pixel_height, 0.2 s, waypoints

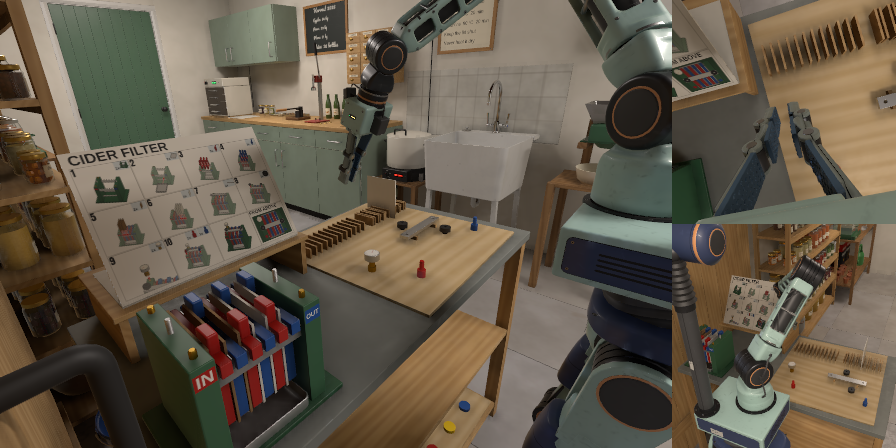R 21 220 855, -28 92 27, 68 0 73, 14. Base. Camera 486, -2 38 93, 100 4 0

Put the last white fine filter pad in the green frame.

R356167266499500499500 B500500500
